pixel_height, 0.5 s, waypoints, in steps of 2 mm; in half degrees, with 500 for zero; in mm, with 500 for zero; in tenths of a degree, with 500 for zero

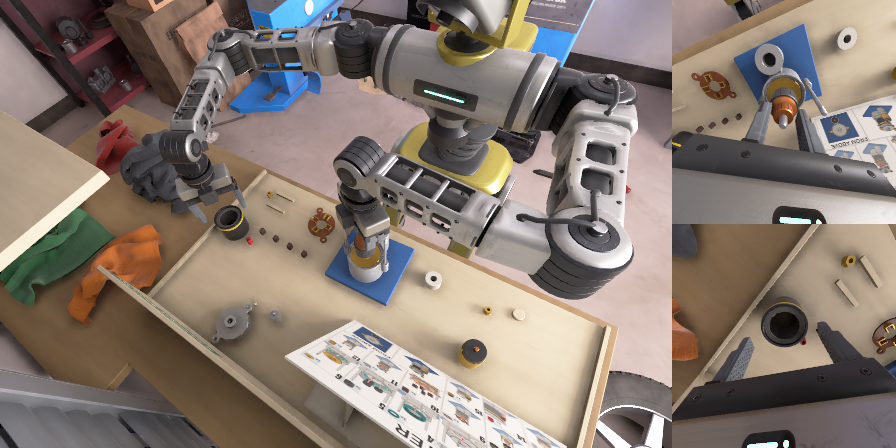R -350 641 480, 0 100 0, 93 0 38, 90. L -7 578 346, -1 100 0, 41 0 -91, 35. Base. Camera 1586, -9 83 54, 99 11 0

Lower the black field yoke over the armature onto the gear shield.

R228217452500500500488 L363230514500501500499 B500500500
